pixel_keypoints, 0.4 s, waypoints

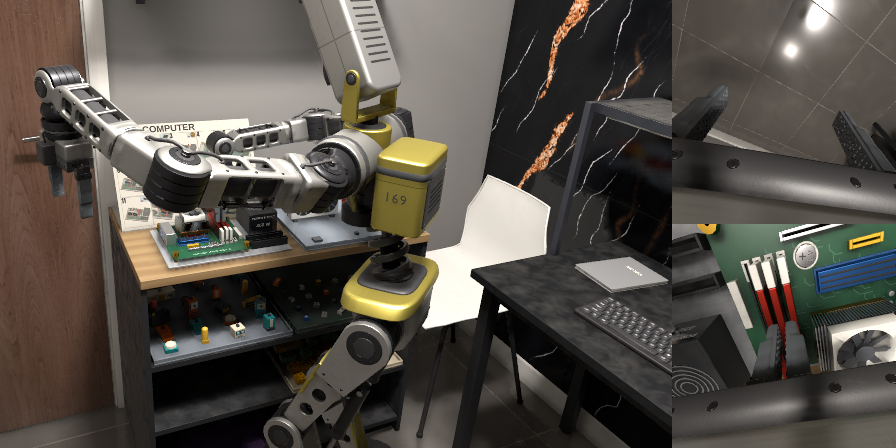R -321 -20 1740, -8 91 42, -89 12 -44, 6. L -477 -43 1137, -7 91 41, 69 35 -64, 110. Base. Camera 798, 7 -91 -41

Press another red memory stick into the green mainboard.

R384427500389487501378489499 L230367500 B500500500
